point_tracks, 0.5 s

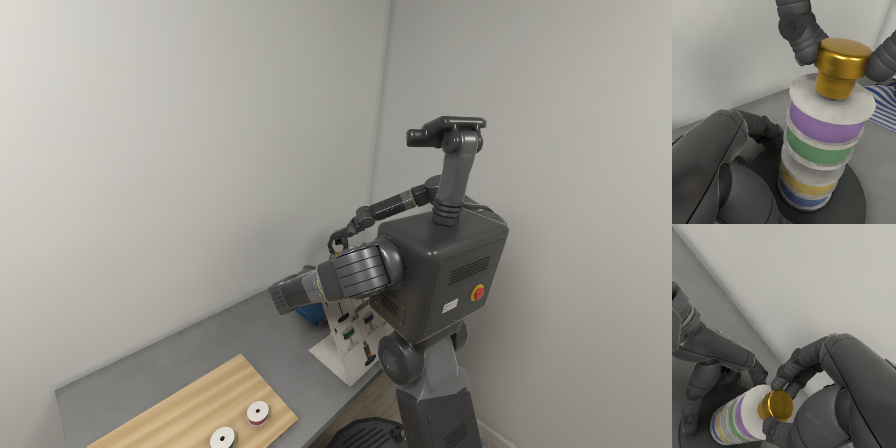R 8 131 1336, -6 91 42, -91 -22 35, 23, tips 16 28 124, 24 66 125, 6 66 125, -10 41 57, -21 40 52. L -19 252 1383, 55 57 61, 41 45 -79, 89, tips 15 5 124, 24 -99 126, 7 -99 125, -10 -40 66, -21 -39 59. Base. Camera 828, 6 -91 -41
0: (338.5, 228.1, 1.286)
1: (341.3, 253.6, 1.328)
2: (332.4, 251.2, 1.343)
3: (0.016, 0.028, 0.124)
4: (0.024, 0.066, 0.125)
5: (0.006, 0.066, 0.125)
6: (-0.010, 0.041, 0.057)
7: (-0.021, 0.040, 0.052)
10: (315.5, 265.1, 1.309)
11: (335.8, 285.1, 1.340)
12: (326.2, 271.0, 1.426)
13: (0.015, 0.005, 0.124)
14: (0.024, -0.099, 0.126)
15: (0.007, -0.099, 0.125)
16: (-0.010, -0.040, 0.066)
17: (-0.021, -0.039, 0.059)
base: (0.000, 0.000, 0.000)

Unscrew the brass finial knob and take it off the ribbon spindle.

0: (338.3, 228.1, 1.287)
1: (341.1, 254.2, 1.325)
2: (332.7, 250.9, 1.348)
3: (0.016, 0.026, 0.124)
4: (0.024, 0.068, 0.125)
5: (0.006, 0.068, 0.125)
6: (-0.010, 0.042, 0.056)
7: (-0.021, 0.041, 0.051)
10: (315.6, 266.1, 1.310)
11: (335.5, 286.0, 1.341)
12: (326.2, 271.9, 1.426)
13: (0.009, 0.003, 0.124)
14: (0.024, -0.098, 0.125)
15: (0.006, -0.098, 0.125)
